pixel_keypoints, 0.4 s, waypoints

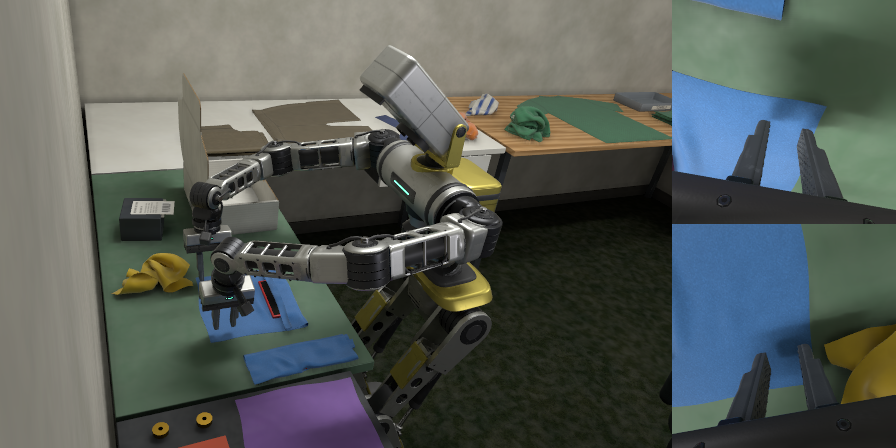R -320 127 1427, -4 93 36, -92 10 -37, 28. L -253 222 1280, -18 75 63, -92 10 -38, 28. Base. Camera 895, 11 -86 -50

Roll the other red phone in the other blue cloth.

R367521503378584503360588503 L383603504370660503391654503 B500500500
